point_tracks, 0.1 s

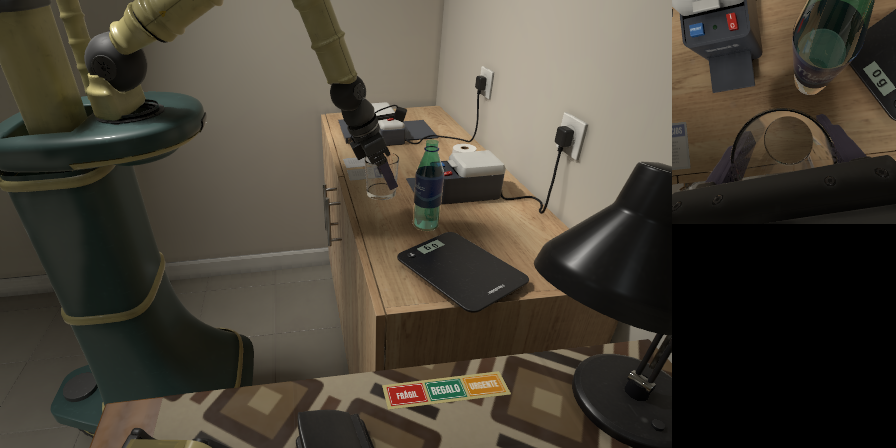R 121 -115 1061, 43 73 54, 18 51 -84, 78. Camera 1377, -4 -85 -52
0: (366.1, 132.4, 0.996)
1: (380.4, 166.4, 1.102)
2: (391.7, 183.8, 1.020)

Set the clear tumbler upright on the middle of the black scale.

0: (365.6, 136.0, 0.976)
1: (381.3, 171.0, 1.077)
2: (390.8, 188.3, 0.999)
